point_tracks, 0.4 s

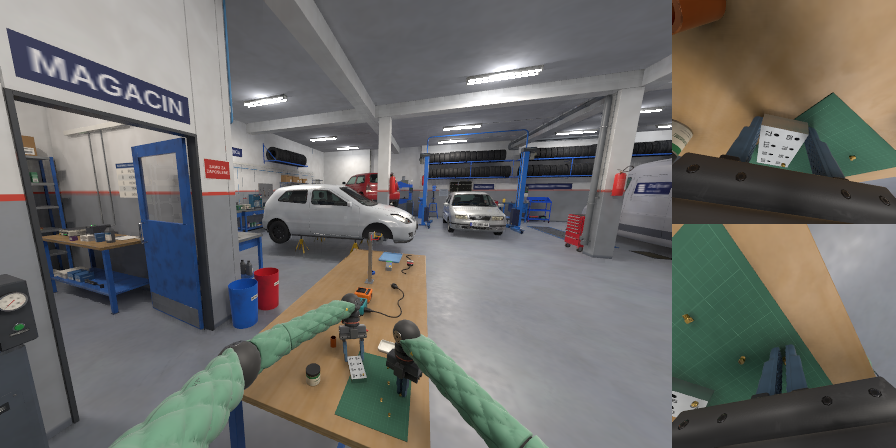R 228 575 772, -4 99 10, 74 10 -67, 7. L 74 547 919, 5 96 -27, 99 -2 10, 56. Camera 1560, 0 -99 -15
0: (403.5, 357.2, 0.760)
1: (397.4, 387.4, 0.781)
2: (404.7, 392.1, 0.763)
10: (351.0, 324.6, 0.951)
11: (362.2, 355.6, 0.922)
12: (343.9, 357.1, 0.915)

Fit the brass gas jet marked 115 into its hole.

0: (402.5, 349.8, 0.759)
1: (395.9, 379.8, 0.782)
2: (403.4, 384.4, 0.764)
10: (351.0, 324.6, 0.951)
11: (361.0, 355.7, 0.922)
12: (345.1, 357.1, 0.915)
